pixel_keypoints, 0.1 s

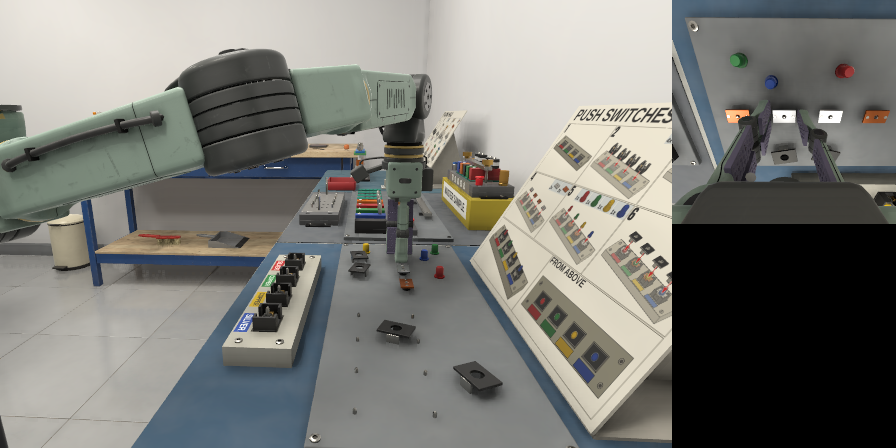R 110 40 731, 0 97 25, -7 25 -97, 34. Base. Camera 246, 0 -97 -25

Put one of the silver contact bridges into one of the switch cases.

R565429500562529489564539512 B500500500
